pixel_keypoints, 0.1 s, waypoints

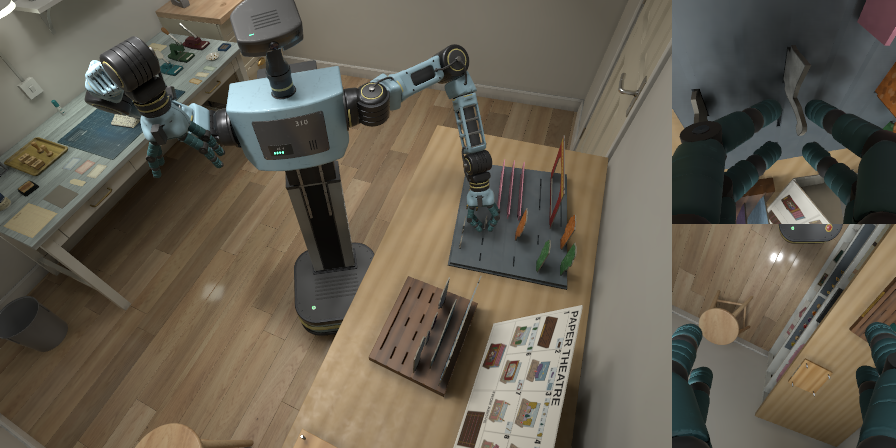R -309 -131 823, 13 60 79, 99 -15 -5, 112, tips 19 -66 131, 19 66 131, -19 66 131, -19 -66 131. L 488 5 1308, 23 88 41, 91 -5 -40, 16, tips 19 22 131, 19 -10 131, -19 -10 131, -19 23 131. Base. Camera 1162, -13 -60 -79

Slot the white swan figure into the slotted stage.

R325335500322412500383398500i500500500m500500500 L641454505651502504637503507t500500500i500500500m500500500r500500500 B500500500
